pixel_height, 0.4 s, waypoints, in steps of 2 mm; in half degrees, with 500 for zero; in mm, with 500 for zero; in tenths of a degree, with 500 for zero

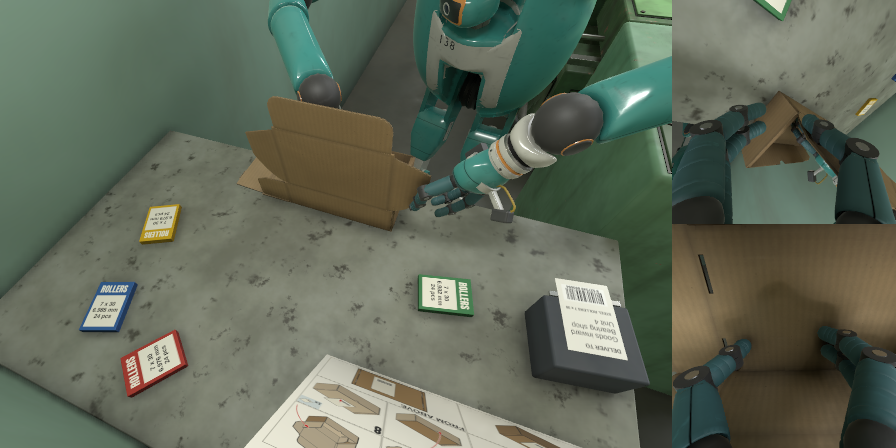R -44 560 491, 0 100 -1, 94 0 -34, 76, tips 0 -46 145, 12 45 146, -12 50 146. L 143 467 368, -53 84 15, -83 -47 -30, 40, tips 0 29 145, 12 -28 147, -12 -28 147. Base. Camera 1378, -4 81 58, 100 5 0

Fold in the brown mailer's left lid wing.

R328193401501500501502t500498500i500503501m500498501 L418181460500500500501t500500500i500500500m500500500 B500500500
